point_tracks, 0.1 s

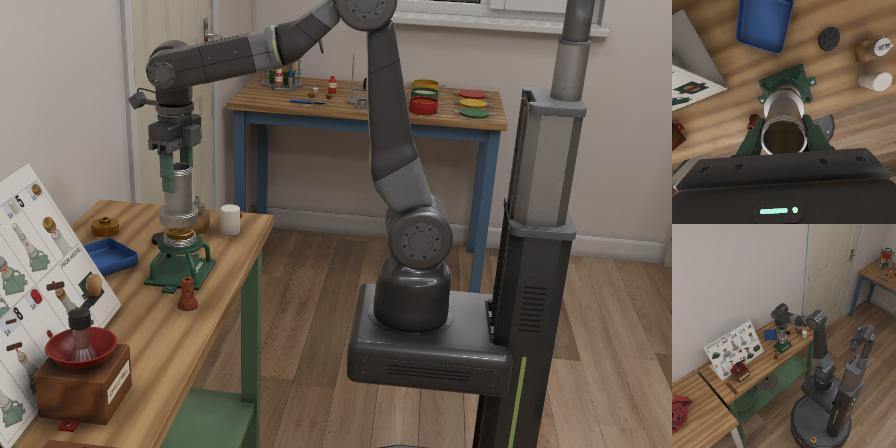R -301 -82 1533, -4 92 38, 38 -34 86, 51. Base. Camera 737, 5 -92 -39
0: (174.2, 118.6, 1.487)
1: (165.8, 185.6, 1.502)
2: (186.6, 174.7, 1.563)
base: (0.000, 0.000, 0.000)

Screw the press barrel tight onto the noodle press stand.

0: (174.6, 123.8, 1.498)
1: (168.4, 189.6, 1.517)
2: (185.2, 179.8, 1.570)
